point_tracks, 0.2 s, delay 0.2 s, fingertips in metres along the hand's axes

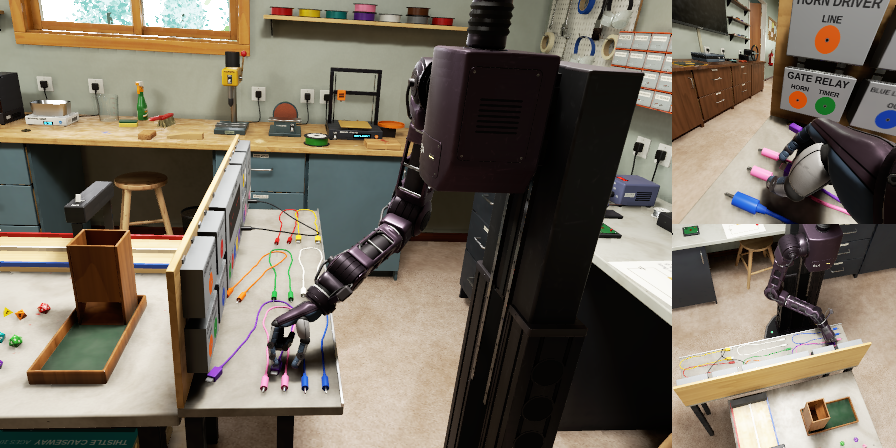R -93 252 901, -10 97 -21, -99 -12 -9, 13, tips 13 21 104, 13 57 105, 6 36 62, -8 34 55, -18 33 50. Base. Camera 611, 6 -93 -38
0: (292.2, 294.8, 0.927)
1: (293.2, 361.2, 0.903)
2: (275.4, 359.4, 0.900)
3 thumb: (0.013, 0.021, 0.104)
4 index: (0.013, 0.057, 0.105)
5 middle: (0.006, 0.036, 0.062)
6 ring: (-0.008, 0.034, 0.055)
7 little: (-0.018, 0.033, 0.050)
base: (0.000, 0.000, 0.000)

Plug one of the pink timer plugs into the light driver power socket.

0: (290.6, 309.5, 0.919)
1: (291.9, 376.8, 0.896)
2: (275.1, 375.4, 0.893)
3 thumb: (0.013, 0.023, 0.104)
4 index: (0.013, 0.056, 0.105)
5 middle: (0.006, 0.036, 0.063)
6 ring: (-0.008, 0.034, 0.056)
7 little: (-0.018, 0.033, 0.051)
